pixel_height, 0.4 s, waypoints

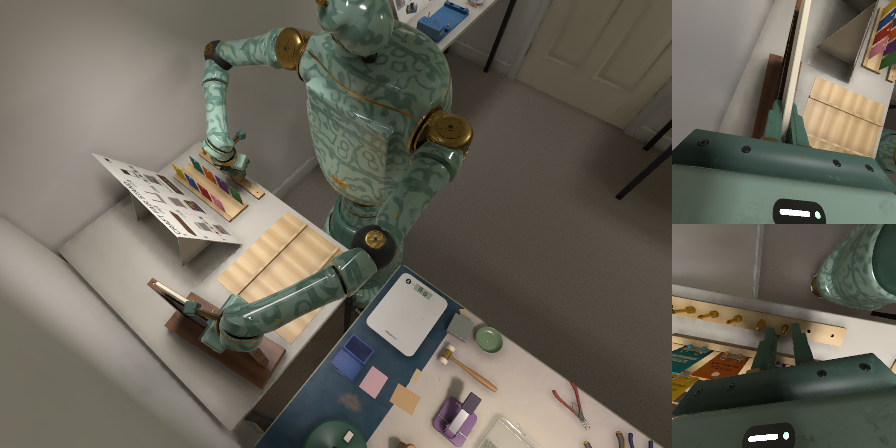R -344 1098 845, 6 97 23, 96 1 -29, 22. L -279 881 258, -52 81 29, 49 0 87, 8. Base. Camera 1156, 0 87 50, 100 0 0

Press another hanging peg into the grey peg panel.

R239177032500499499500 L215321263500500500492 B500500500
